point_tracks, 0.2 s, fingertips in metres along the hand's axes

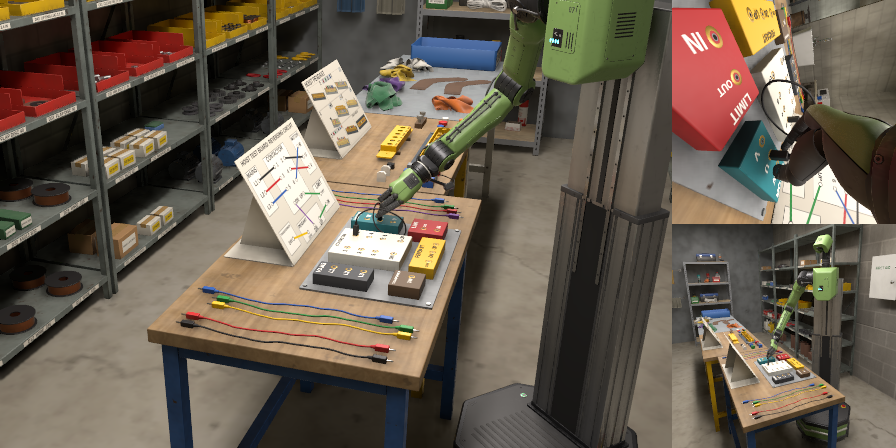R 128 -33 2142, -66 57 48, -38 30 -87, 13, tips 14 28 124, 15 68 125, 7 44 67, -10 40 61. Base. Camera 1676, 1 -92 -40
0: (412.0, 185.2, 2.084)
1: (383.2, 209.4, 2.156)
2: (379.3, 212.8, 2.128)
3 thumb: (0.014, 0.028, 0.124)
4 index: (0.015, 0.068, 0.125)
5 middle: (0.007, 0.044, 0.067)
6 ring: (-0.010, 0.040, 0.061)
base: (0.000, 0.000, 0.000)

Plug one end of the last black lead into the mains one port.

0: (412.1, 185.2, 2.083)
1: (383.1, 209.4, 2.156)
2: (379.2, 212.8, 2.127)
3 thumb: (0.014, 0.027, 0.125)
4 index: (0.015, 0.067, 0.125)
5 middle: (0.007, 0.042, 0.072)
6 ring: (-0.010, 0.040, 0.065)
